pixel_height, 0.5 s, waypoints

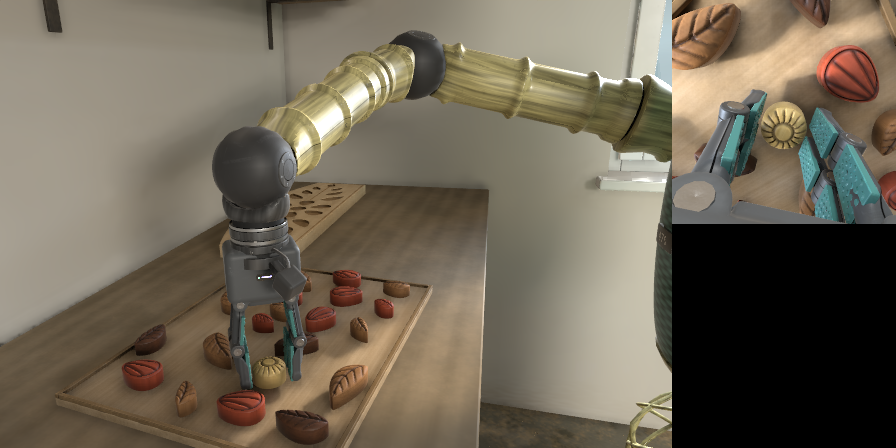R -88 326 531, 0 100 0, -97 0 -26, 44. Base. Camera 362, -1 29 96, 100 2 0

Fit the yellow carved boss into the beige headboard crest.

R267345054500500500483
